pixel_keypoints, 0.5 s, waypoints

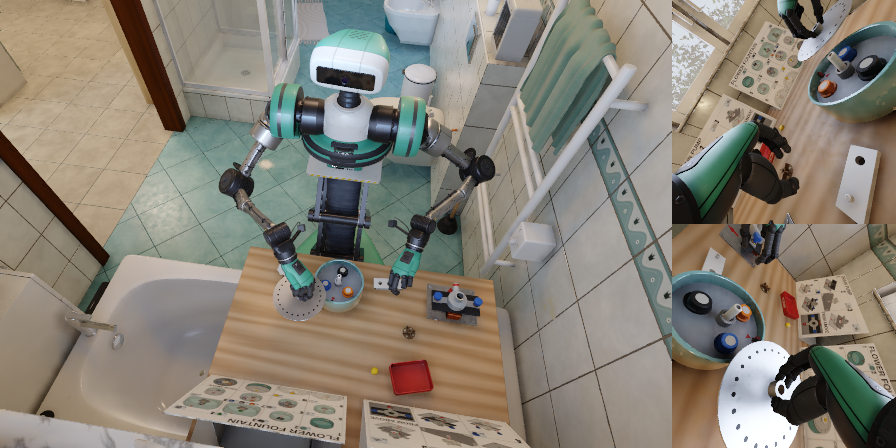R -115 219 1186, -20 75 63, 82 48 -31, 18, tips 15 28 124, 24 62 125, 7 60 125, -10 42 56, -22 42 51. L 210 205 1243, 5 82 57, 62 -47 62, 36, tips 15 -21 125, 24 -72 126, 6 -72 126, -10 -40 66, -21 -39 60. Base. Camera 1220, 3 -59 -81

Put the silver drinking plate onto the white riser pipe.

R499532514490571510497575515t501518494i498491497m499492496r500502499l500500500 L563549500567582502556599497t500500500r500500500l501500500
